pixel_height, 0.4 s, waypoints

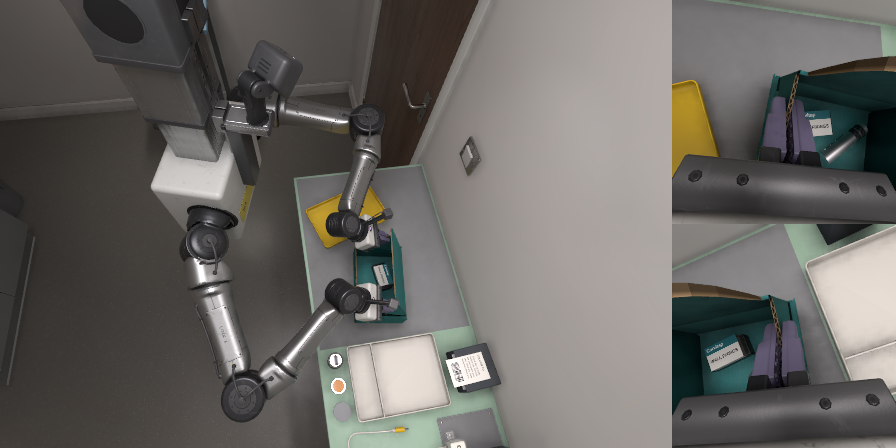R 202 1040 218, 76 65 -2, -4 2 -100, 3. L 203 1042 428, 76 65 3, 6 -2 -100, 3. Base. Camera 1220, 5 91 41, 100 -6 0

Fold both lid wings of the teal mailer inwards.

R375308149501499492501 L372242147499500492501 B500500500
